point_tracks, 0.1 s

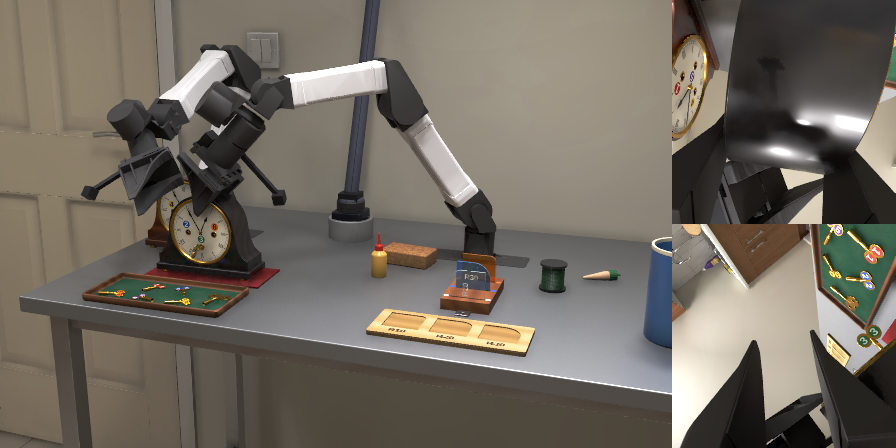R -373 -39 1541, 33 60 -73, 23 70 68, 38. L -243 -34 1572, -64 63 44, -34 28 -90, 67. Camera 512, -1 -97 -26
0: (125.3, 166.9, 1.628)
1: (128.6, 190.8, 1.521)
2: (141.0, 213.2, 1.561)
10: (244.8, 163.4, 1.520)
11: (196.0, 211.1, 1.533)
12: (217.9, 199.4, 1.611)

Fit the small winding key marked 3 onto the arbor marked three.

0: (125.3, 167.0, 1.628)
1: (128.6, 190.9, 1.521)
2: (141.0, 213.3, 1.561)
10: (244.8, 163.4, 1.520)
11: (194.9, 211.7, 1.529)
12: (218.9, 198.8, 1.615)
